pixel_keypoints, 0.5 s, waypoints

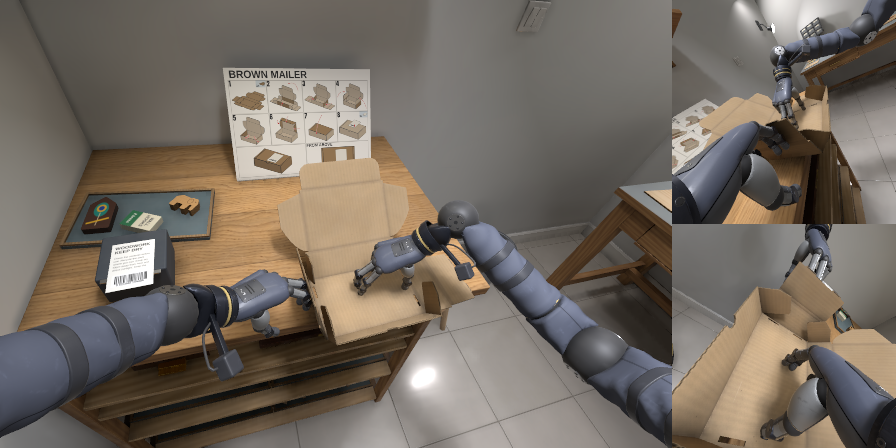R 105 139 721, -12 69 71, -98 1 -18, 88, tips 15 -5 124, 24 99 125, 6 99 125, -10 40 66, -22 39 60. L -86 167 585, 23 58 78, -70 66 -28, 52, tips 15 -13 124, 24 -81 125, 6 -80 125, -10 -40 66, -21 -40 59. Base. Camera 1437, 11 -71 -70

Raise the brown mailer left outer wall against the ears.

R557547511570595507520599511t500499500i501500500m502502501r500500501l500500500 L414586525443634541474602484t500500500i500501500m500500500r501500501l499500500 B500500500
